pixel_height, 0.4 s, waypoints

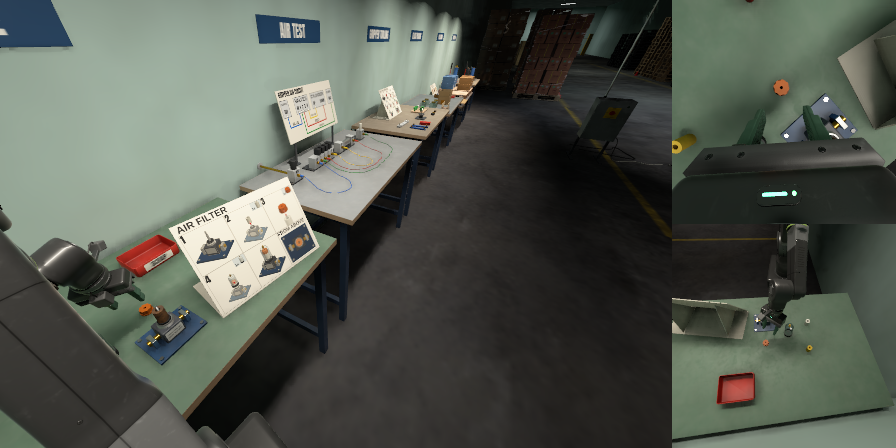R -562 572 442, -6 95 30, 92 -6 38, 54. Base. Camera 677, 0 58 81, 100 0 0

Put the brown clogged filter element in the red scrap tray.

R122303144534513514500 B500500500
